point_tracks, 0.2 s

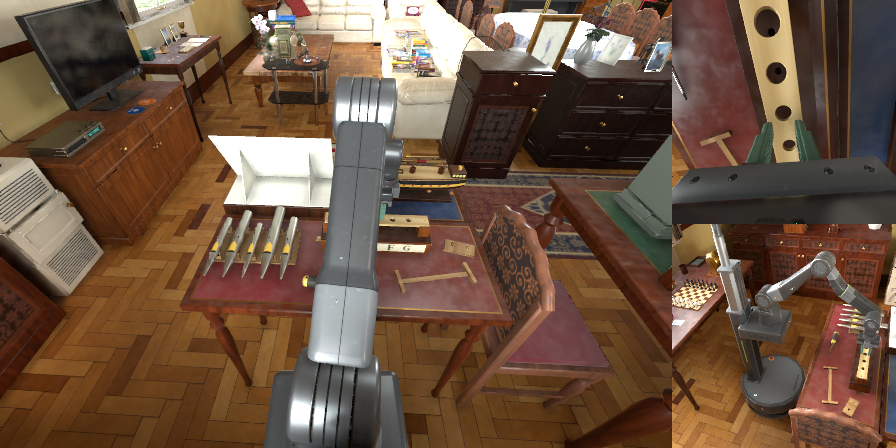R 149 -37 1002, 0 73 69, 13 -68 72, 27. Base. Head 0 43. Camera 796, 0 -73 -68
0: (384.5, 181.8, 0.920)
1: (380.1, 216.4, 0.985)
2: (380.4, 207.1, 1.019)
base: (0.000, 0.000, 0.000)
head: (0.000, 0.751)

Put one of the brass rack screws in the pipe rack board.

0: (394.1, 178.1, 0.907)
1: (387.1, 212.9, 0.974)
2: (390.9, 204.6, 1.005)
